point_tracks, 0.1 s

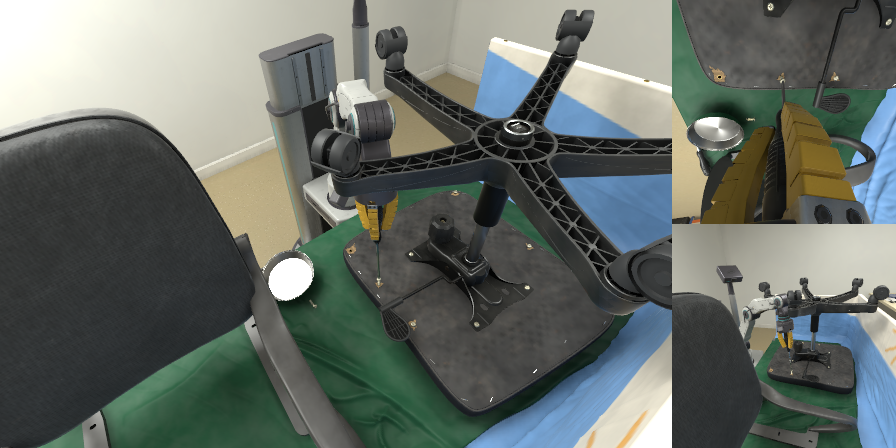R 87 13 713, 11 76 64, 75 36 -56, 16. Camera 1549, -9 -67 -74
0: (373.5, 182.6, 0.637)
1: (368.7, 226.1, 0.723)
2: (382.2, 232.3, 0.703)

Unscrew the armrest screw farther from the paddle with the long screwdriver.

0: (376.3, 183.4, 0.639)
1: (372.3, 229.0, 0.719)
2: (383.5, 229.9, 0.713)
